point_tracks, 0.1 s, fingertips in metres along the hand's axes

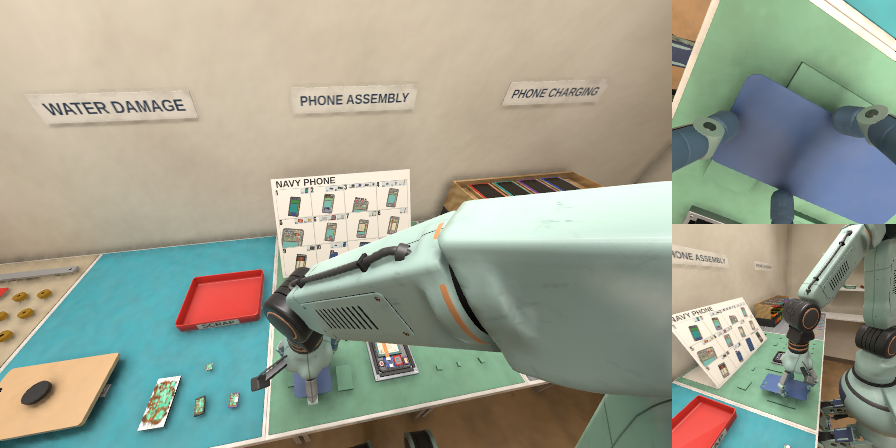R -51 300 469, -1 76 64, -17 -64 75, 71, tips 0 -42 146, 40 21 146, -39 21 146. Base. Camera 576, 0 -77 -64
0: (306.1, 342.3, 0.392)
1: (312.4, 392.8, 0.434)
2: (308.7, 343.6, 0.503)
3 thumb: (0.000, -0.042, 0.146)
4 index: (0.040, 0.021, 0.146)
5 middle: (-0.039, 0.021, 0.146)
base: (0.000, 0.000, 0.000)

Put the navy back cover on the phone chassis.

0: (322.9, 336.7, 0.398)
1: (327.5, 382.7, 0.446)
2: (322.7, 342.7, 0.504)
3 thumb: (0.000, -0.037, 0.145)
4 index: (0.029, 0.016, 0.145)
5 middle: (-0.028, 0.016, 0.144)
